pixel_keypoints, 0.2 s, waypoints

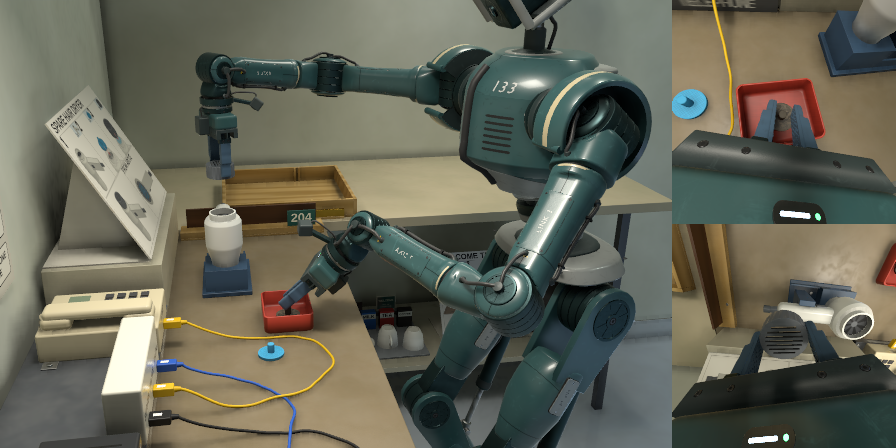R -248 -121 1502, 0 94 35, 47 31 -83, 57. L -88 139 1308, -70 61 37, 20 -33 92, 22. Base. Camera 623, 0 -94 -34

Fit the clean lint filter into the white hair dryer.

R381331500379409497389420503 L498537486455589485450603485 B500500500
